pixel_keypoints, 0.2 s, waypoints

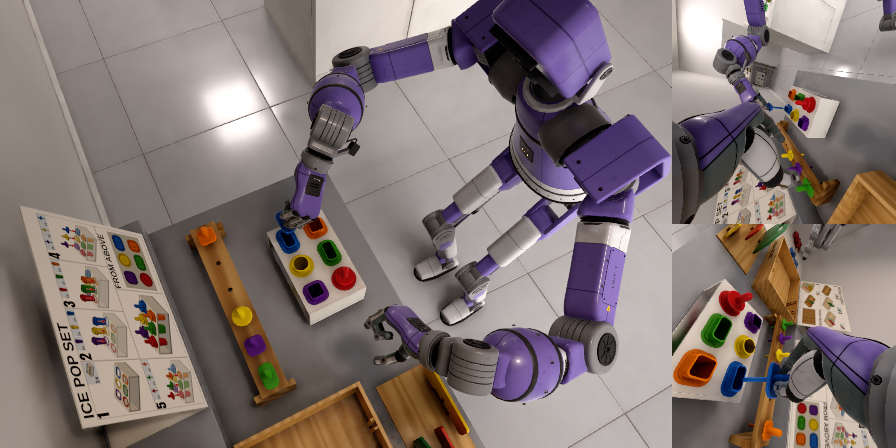R -102 -12 1156, -59 40 70, 10 90 -43, 3, tips 15 33 124, 16 58 125, 7 45 62, -10 43 56. L 71 214 1003, -63 46 63, 22 88 -42, 32, tips 15 -14 124, 15 -80 126, 7 -43 74, -10 -40 66. Base. Camera 1234, 3 -44 -90

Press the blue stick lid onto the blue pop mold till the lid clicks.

R484456506452488505451499507t501511497i502490496m500500500r500499500 L585639500541696499534651501t500500500i500500500m500500499r500500500 B500500500
